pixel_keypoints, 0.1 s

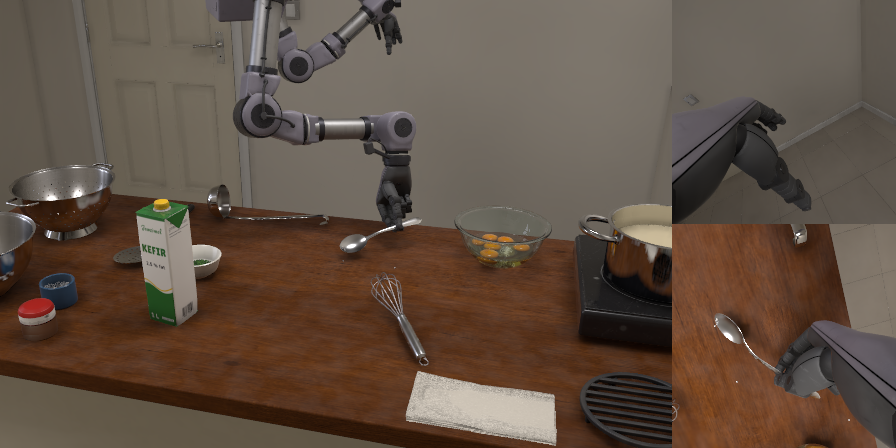R 139 2 1603, 24 86 -46, -30 51 80, 0, tips 15 41 124, 21 53 125, 5 52 124, -12 43 55, -28 40 50. L 181 -565 2245, 22 87 45, -28 50 -82, 96, tips 15 12 123, 26 -105 124, 5 -106 125, -16 -106 122, -40 -102 103. Base. Camera 715, -1 -91 -41

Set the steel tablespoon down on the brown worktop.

R549440493563509504558513504t505531484i498482491m500488493r500500500l500500500 L548176500 B500500500
